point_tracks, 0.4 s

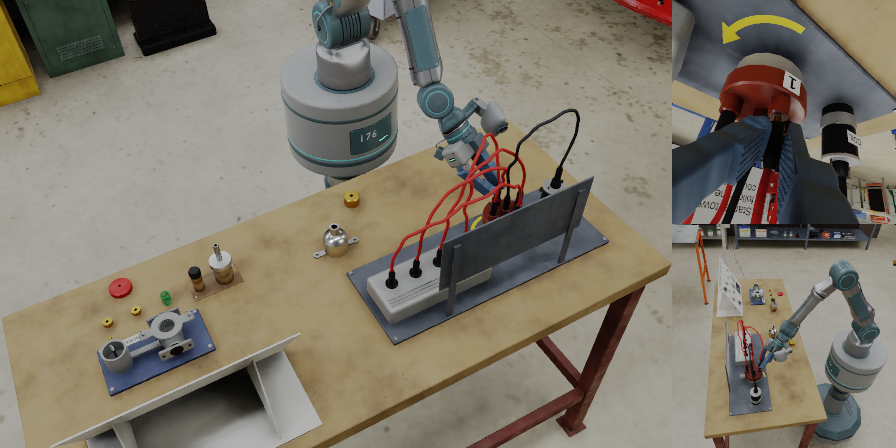R 367 -86 1527, 60 75 27, 60 -65 46, 13. Base. Camera 1212, -6 -68 -73
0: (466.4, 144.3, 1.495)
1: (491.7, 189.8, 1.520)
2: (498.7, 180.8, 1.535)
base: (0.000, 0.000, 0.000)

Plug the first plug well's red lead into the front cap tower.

0: (465.9, 150.2, 1.507)
1: (492.3, 193.4, 1.535)
2: (496.6, 187.9, 1.544)
